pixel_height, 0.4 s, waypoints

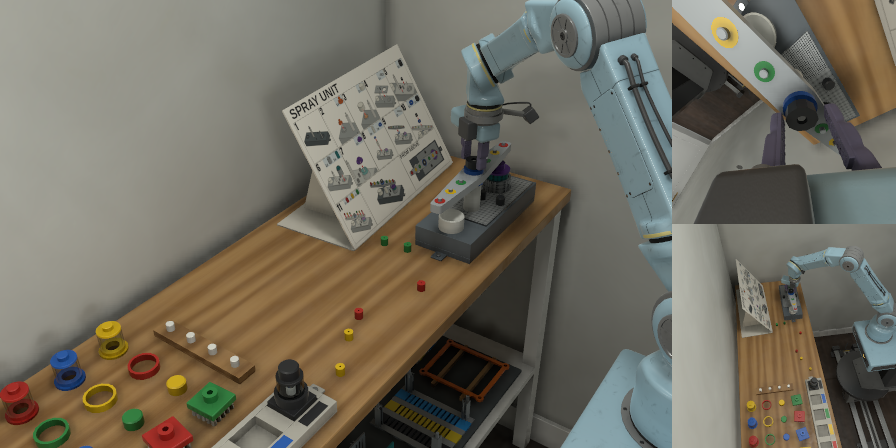R 242 648 1236, -1 100 1, -42 -1 91, 41. Base. Camera 807, -2 53 85, 100 4 0

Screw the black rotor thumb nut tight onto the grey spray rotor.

R481158159499429499460 B500500500
